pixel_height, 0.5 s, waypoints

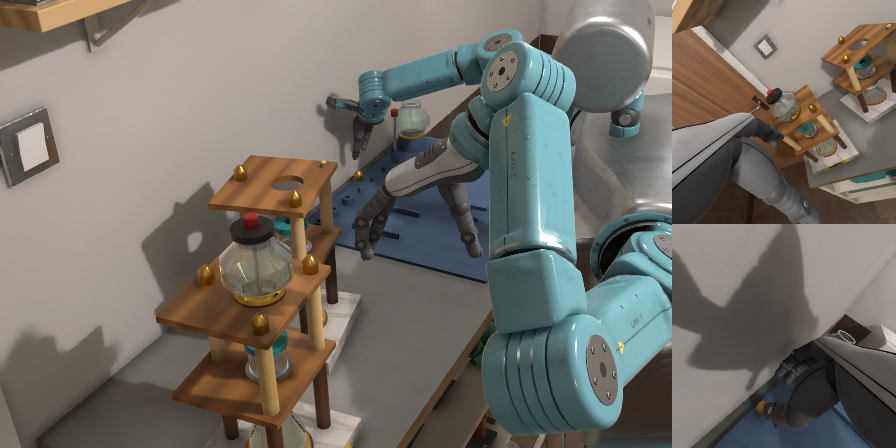R 8 790 1729, -25 97 7, 23 -1 97, 37, tips 15 20 124, 24 72 126, 7 73 125. L 69 477 776, 0 100 0, 99 0 -16, 96, tips 15 12 123, 21 -106 124, 4 -106 125. Base. Camera 878, -3 50 87, 100 6 0

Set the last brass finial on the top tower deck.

R357159059500500501500t500500500i500500500m500500500 L420245401
